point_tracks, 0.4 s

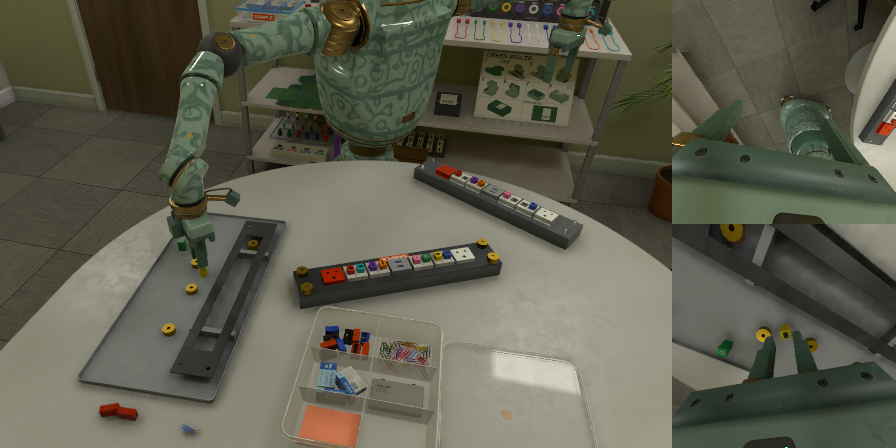R -285 69 1078, -2 79 61, 54 52 -66, 25. L 618 -421 1438, -1 79 61, -72 41 -56, 110. Base. Camera 763, 1 -80 -61
0: (189.6, 209.7, 1.005)
1: (194.6, 250.2, 1.093)
2: (202.4, 262.5, 1.063)
10: (569.9, 27.2, 1.365)
11: (546.0, 77.4, 1.402)
12: (568.4, 65.7, 1.474)
base: (0.000, 0.000, 0.000)

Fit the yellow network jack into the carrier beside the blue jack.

0: (191.0, 212.0, 1.006)
1: (195.7, 252.3, 1.094)
2: (203.7, 264.6, 1.064)
10: (570.0, 27.2, 1.365)
11: (546.0, 77.4, 1.402)
12: (568.4, 65.7, 1.474)
